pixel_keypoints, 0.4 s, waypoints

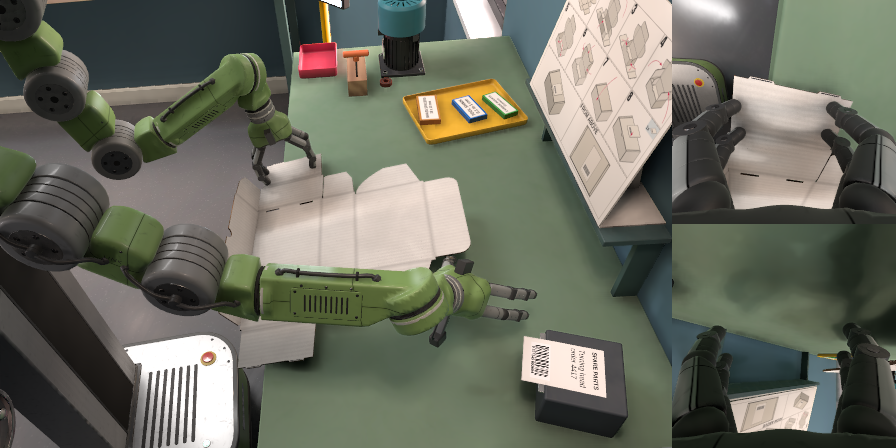R 256 108 921, 61 2 79, -75 -34 58, 126, tips 19 -74 147, 18 74 147, -18 74 147, -18 -74 147. L -111 -132 1240, 30 66 69, 94 -33 -9, 95, tips 18 55 146, 18 -56 146, -18 -55 146, -18 55 146. Base. Camera 1633, -8 -69 -72

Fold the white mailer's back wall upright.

R610566508679587507604539507t500501500m500500500r500500500 L437362509474413512433431507t500500501i500506502m500505502r500501501 B500500500
